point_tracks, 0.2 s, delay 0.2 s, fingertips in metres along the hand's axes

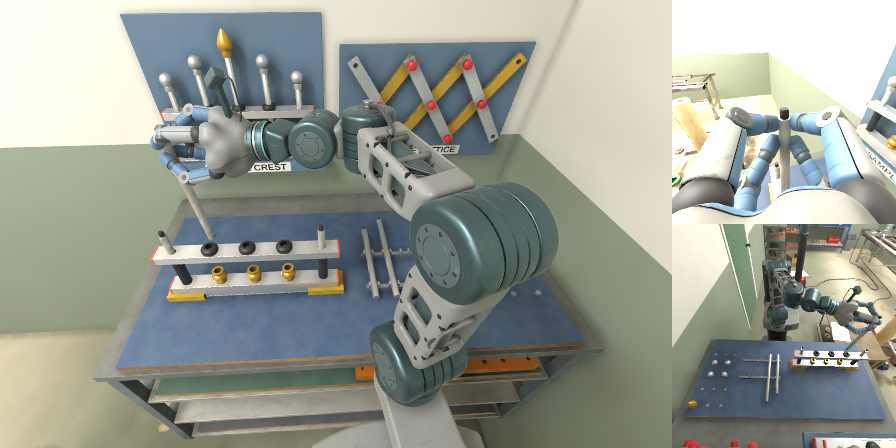R -279 -129 508, -97 -2 26, 26 6 96, 21, tips 0 -19 156, 20 0 157, 0 21 156, -18 0 156. Base. Head -4 43. Camera 683, 0 -73 -68
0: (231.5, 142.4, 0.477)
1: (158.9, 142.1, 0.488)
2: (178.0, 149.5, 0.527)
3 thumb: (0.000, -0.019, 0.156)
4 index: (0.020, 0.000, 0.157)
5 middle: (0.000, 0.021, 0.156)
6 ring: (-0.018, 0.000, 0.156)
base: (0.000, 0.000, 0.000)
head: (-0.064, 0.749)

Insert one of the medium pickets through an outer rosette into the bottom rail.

0: (233.5, 147.9, 0.483)
1: (165.3, 148.6, 0.502)
2: (177.1, 152.9, 0.526)
3 thumb: (0.001, 0.004, 0.143)
4 index: (-0.018, 0.000, 0.129)
5 middle: (0.002, -0.016, 0.131)
6 ring: (0.018, 0.000, 0.131)
